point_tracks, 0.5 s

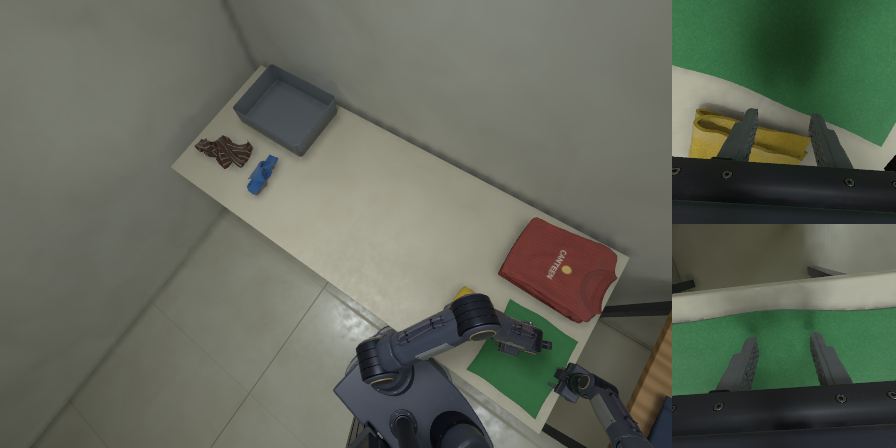R 774 540 1099, 13 31 94, -60 78 -17, 50. L 592 403 1128, 13 30 95, -33 91 -24, 50. Base. Camera 1341, -13 -30 -94
0: (575.6, 382.7, 0.986)
1: (560.1, 368.1, 1.105)
2: (550.6, 385.4, 1.093)
10: (513.1, 336.2, 1.015)
11: (497.4, 344.5, 1.120)
12: (501.3, 325.2, 1.137)
base: (0.000, 0.000, 0.000)

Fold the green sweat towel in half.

0: (572.4, 381.9, 1.003)
1: (557.5, 367.6, 1.122)
2: (548.1, 384.6, 1.111)
10: (511.4, 339.2, 1.053)
11: (494.0, 346.1, 1.159)
12: (502.8, 329.7, 1.172)
